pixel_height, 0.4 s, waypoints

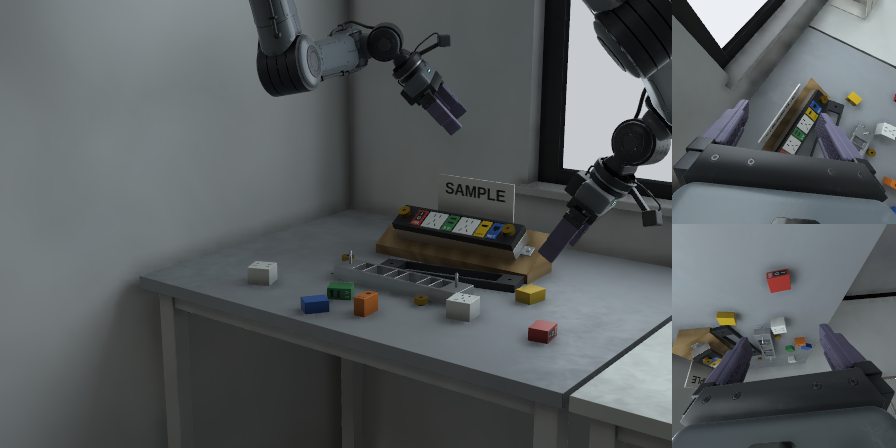R 352 446 1548, -48 83 29, -51 0 -86, 94. L 237 319 2018, 68 73 -3, -21 16 -96, 94. Base. Camera 611, 0 26 97, 100 1 0

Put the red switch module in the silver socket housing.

R557292082500500500500 L454156214 B500500500
